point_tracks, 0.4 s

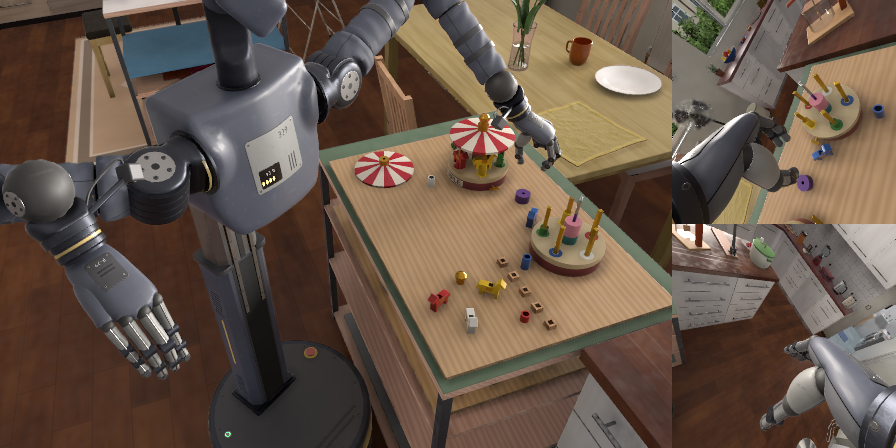R -240 141 720, 5 74 67, 76 40 -51, 96, tips 15 -12 123, 21 106 124, 4 106 125, -13 107 122, -28 104 102. L 493 -155 1386, 10 67 74, -92 -22 33, 41, tips 15 -19 124, 24 -75 125, 6 -75 125, -10 -40 66, -22 -39 59. Base. Camera 1903, -5 -74 -67
0: (121.7, 268.3, 0.640)
1: (124.8, 310.1, 0.750)
2: (177.8, 355.1, 0.691)
3: (0.015, -0.012, 0.123)
4: (0.021, 0.106, 0.124)
5: (0.004, 0.106, 0.125)
6: (-0.013, 0.107, 0.122)
7: (-0.028, 0.104, 0.102)
10: (540.3, 122.5, 1.298)
11: (519.5, 158.7, 1.396)
12: (544.9, 163.3, 1.376)
13: (0.015, -0.019, 0.124)
14: (0.024, -0.075, 0.125)
15: (0.006, -0.075, 0.125)
16: (-0.010, -0.040, 0.066)
17: (-0.022, -0.039, 0.059)
base: (0.000, 0.000, 0.000)

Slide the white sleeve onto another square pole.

0: (120.9, 268.3, 0.640)
1: (124.2, 310.1, 0.750)
2: (177.1, 355.1, 0.691)
10: (499.2, 109.6, 1.346)
11: (482.7, 144.6, 1.447)
12: (506.0, 150.8, 1.421)
14: (0.024, -0.074, 0.125)
16: (-0.010, -0.040, 0.065)
17: (-0.021, -0.039, 0.059)
